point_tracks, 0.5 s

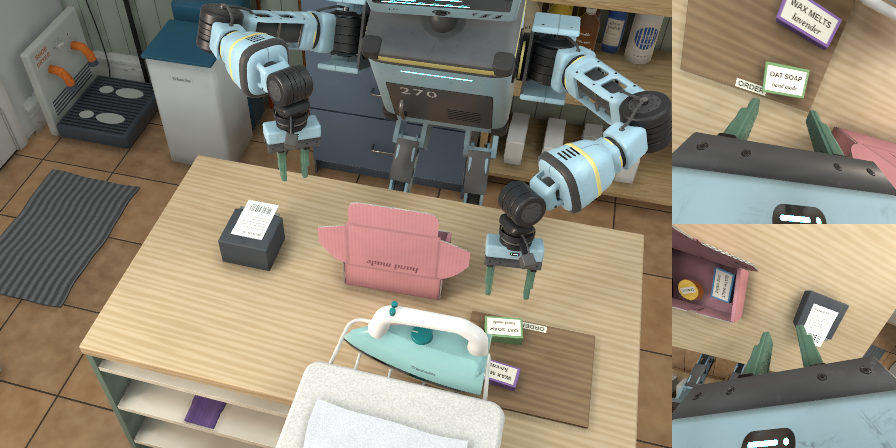R -89 -109 1629, 1 78 63, -96 17 -21, 34. L 354 137 1584, -1 84 54, -99 -10 14, 66. Base. Camera 1363, -4 -68 -73
0: (290.7, 123.0, 1.554)
1: (305.4, 169.5, 1.635)
2: (280.5, 173.6, 1.624)
10: (514.4, 241.0, 1.519)
11: (485.4, 286.9, 1.590)
12: (527.7, 291.6, 1.578)
base: (0.000, 0.000, 0.000)

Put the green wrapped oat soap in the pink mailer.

0: (290.5, 123.3, 1.555)
1: (305.3, 169.7, 1.636)
2: (280.4, 173.8, 1.624)
10: (514.7, 248.2, 1.510)
11: (485.5, 294.9, 1.578)
12: (528.2, 299.5, 1.567)
